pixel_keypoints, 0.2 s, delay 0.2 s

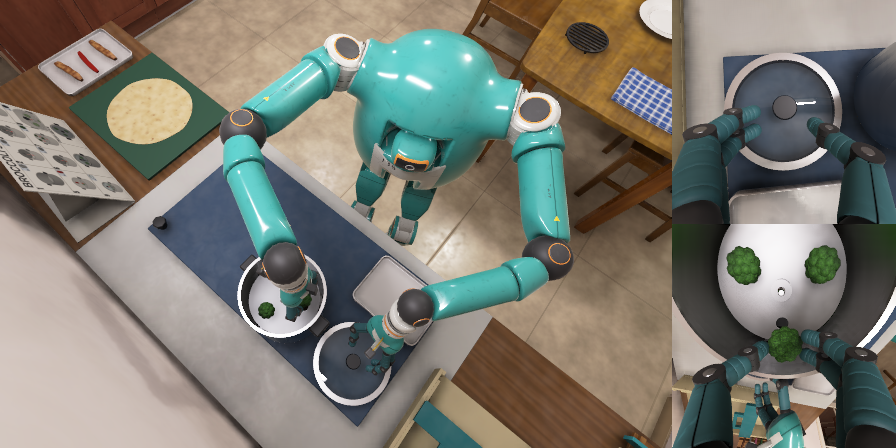R -75 170 834, 5 44 90, 33 -85 40, 34, tips 0 -25 145, 12 27 147, -12 25 146. L 66 314 887, -39 63 67, -67 -69 26, 51, tips 0 34 145, 12 -33 147, -12 -33 147. Base. Camera 1028, 4 -40 -92

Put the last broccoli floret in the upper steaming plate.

R457593528462627529469603521t500508498i500492498m500496499 L550659500515672501537710499t500500500i500500500m500499500 B500500500
